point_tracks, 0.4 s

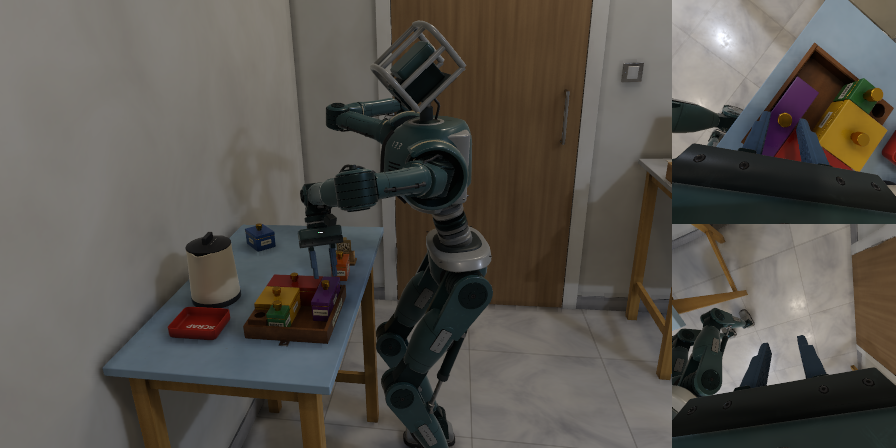R 276 -276 2197, 6 93 36, 28 -36 89, 37. L -28 129 1433, 14 99 -4, -98 13 -18, 38. Base. Camera 745, -6 -93 -36
0: (403.2, 124.7, 2.153)
1: (402.5, 156.3, 2.171)
2: (404.9, 152.6, 2.222)
10: (318.0, 226.8, 1.438)
11: (313.4, 273.7, 1.428)
12: (335.0, 270.5, 1.438)
base: (0.000, 0.000, 0.000)

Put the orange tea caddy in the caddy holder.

0: (403.2, 124.8, 2.154)
1: (402.6, 156.3, 2.172)
2: (405.0, 152.7, 2.223)
10: (326.6, 211.0, 1.481)
11: (317.0, 255.8, 1.484)
12: (341.1, 254.6, 1.482)
